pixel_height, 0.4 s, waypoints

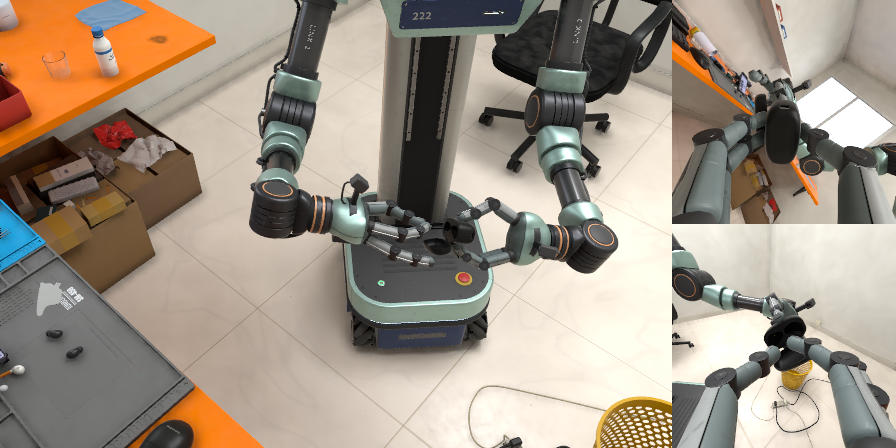R 124 728 660, 97 25 5, 9 -15 -98, 36, tips 0 -13 145, 12 11 147, -12 69 148. L 199 740 661, -97 -24 -5, 17 -79 59, 29, tips 0 22 144, 12 -24 146, -12 -24 146. Camera 885, -1 74 68, 100 1 0

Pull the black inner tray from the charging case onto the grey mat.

R431228152500500500502t500500500i500500500m500504499 L462230146500499500485t500477490i500520493m500521493
